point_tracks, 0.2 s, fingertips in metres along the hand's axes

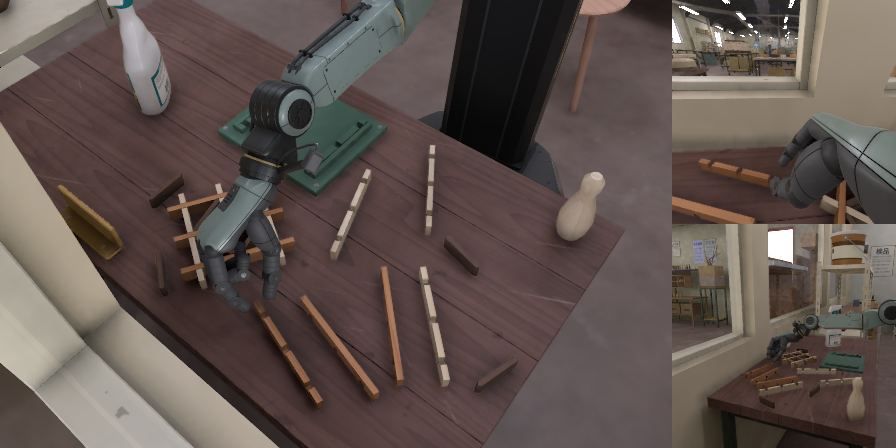R -114 100 832, 25 90 36, -87 37 -31, 9, tips 20 36 148, 21 76 150, 8 53 89, -14 48 80. Base. Camera 777, -2 -59 -80
0: (226.3, 217.1, 0.789)
1: (263.1, 289.7, 0.837)
2: (244.3, 298.1, 0.828)
3 thumb: (0.020, 0.036, 0.148)
4 index: (0.021, 0.076, 0.150)
5 middle: (0.008, 0.053, 0.089)
6 ring: (-0.014, 0.048, 0.080)
base: (0.000, 0.000, 0.000)

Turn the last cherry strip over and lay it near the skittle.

0: (228.0, 223.4, 0.800)
1: (264.2, 294.7, 0.848)
2: (245.6, 303.1, 0.839)
4 index: (0.021, 0.075, 0.150)
5 middle: (0.007, 0.053, 0.089)
